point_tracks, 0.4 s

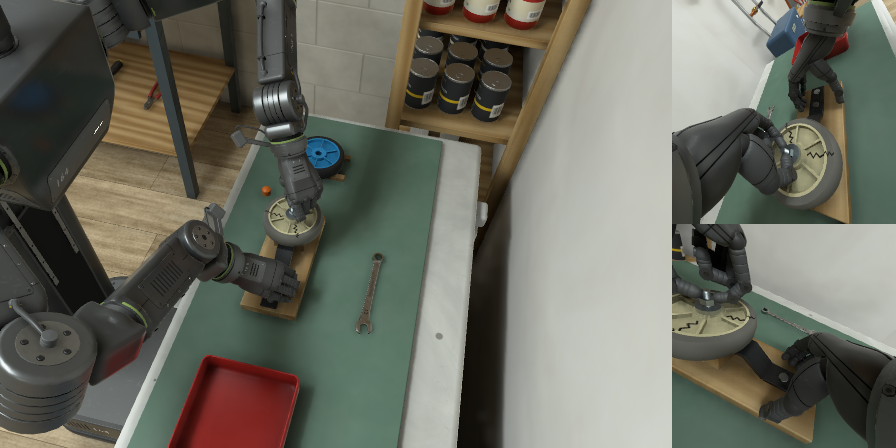R -115 94 979, 4 28 96, 98 20 -10, 65, tips 12 0 104, 17 78 106, 3 78 105, -10 78 102, -24 80 90. L -76 -22 1003, -6 59 81, -44 -74 50, 3, tips 14 -28 89, 16 -49 92, 6 -37 56, -8 -34 51, -18 -33 45. Base. Camera 886, 5 -61 -79
0: (259.0, 261.1, 0.864)
1: (247.8, 270.4, 0.983)
2: (293.6, 280.3, 0.975)
3: (0.012, 0.000, 0.104)
4: (0.017, 0.078, 0.106)
5: (0.003, 0.078, 0.105)
6: (-0.010, 0.078, 0.102)
7: (-0.024, 0.080, 0.090)
10: (293.9, 167.1, 0.906)
11: (291.3, 206.5, 1.009)
12: (296.3, 215.5, 0.997)
13: (0.014, -0.028, 0.089)
14: (0.016, -0.049, 0.092)
15: (0.006, -0.037, 0.056)
16: (-0.008, -0.034, 0.051)
17: (-0.018, -0.033, 0.045)
base: (0.000, 0.000, 0.000)

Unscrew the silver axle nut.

0: (259.8, 263.1, 0.868)
1: (247.4, 271.3, 0.987)
2: (292.9, 281.8, 0.980)
4: (0.017, 0.078, 0.105)
5: (0.003, 0.077, 0.105)
6: (-0.013, 0.075, 0.103)
10: (293.6, 165.2, 0.909)
11: (288.5, 209.5, 1.005)
12: (299.2, 211.1, 1.004)
13: (0.017, -0.042, 0.082)
14: (0.018, -0.034, 0.082)
15: (0.006, -0.037, 0.054)
16: (-0.008, -0.034, 0.049)
17: (-0.018, -0.034, 0.043)
